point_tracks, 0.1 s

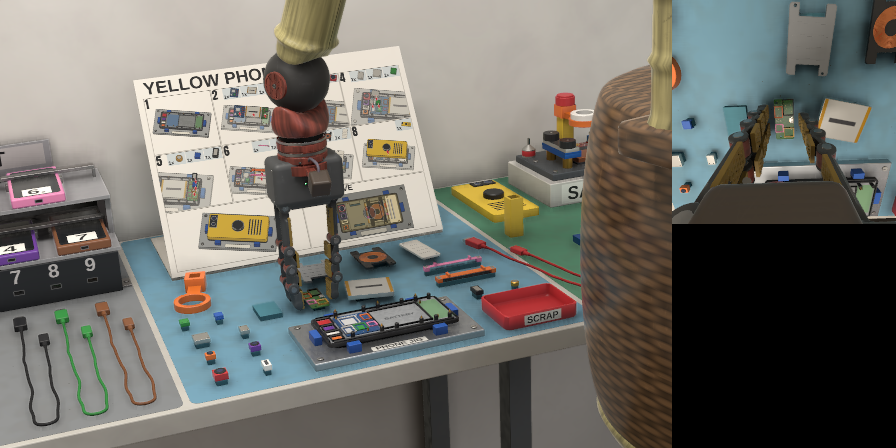R -30 82 1467, 7 94 33, 95 -16 28, 38. Base. Camera 1386, -7 -94 -33
0: (305.2, 198.7, 1.427)
1: (290.7, 288.8, 1.459)
2: (332.9, 280.8, 1.475)
base: (0.000, 0.000, 0.000)

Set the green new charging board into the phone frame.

0: (305.2, 198.6, 1.427)
1: (296.5, 287.7, 1.462)
2: (327.2, 281.9, 1.473)
